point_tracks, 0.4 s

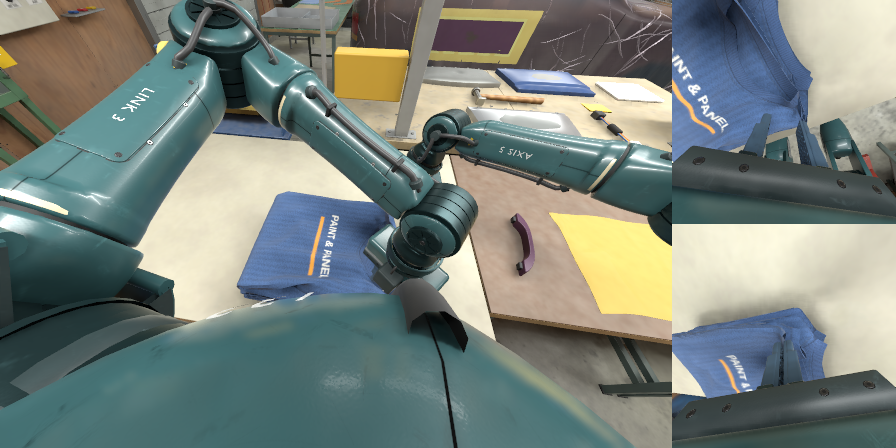R 132 -43 546, -27 56 78, 95 29 12, 2. L 91 111 407, -7 55 83, 65 66 -38, 36. Base. Head 18 52. Camera 1340, 0 -62 -79
0: (416.5, 168.4, 0.452)
1: (384.8, 203.8, 0.545)
2: (393.2, 206.6, 0.548)
10: (407.6, 255.7, 0.308)
11: (396.6, 296.2, 0.397)
12: (373.8, 272.7, 0.418)
base: (0.000, 0.000, 0.000)
head: (0.313, 0.908)

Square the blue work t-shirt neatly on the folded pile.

0: (416.6, 168.4, 0.452)
1: (385.3, 204.0, 0.545)
2: (392.8, 206.5, 0.548)
10: (402.0, 255.8, 0.303)
11: (391.5, 300.7, 0.387)
12: (373.8, 271.2, 0.417)
head: (0.312, 0.906)
